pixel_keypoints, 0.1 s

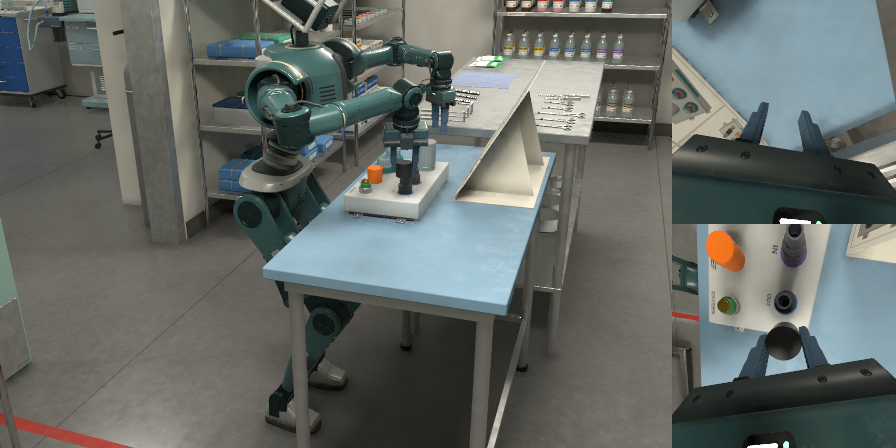R 176 -149 1860, 2 79 61, 100 -3 1, 42. L 337 -320 2335, 3 93 38, -39 -34 86, 43. Base. Camera 728, -3 -92 -38

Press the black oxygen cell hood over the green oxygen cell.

R552346517539408511556404520 L603297500
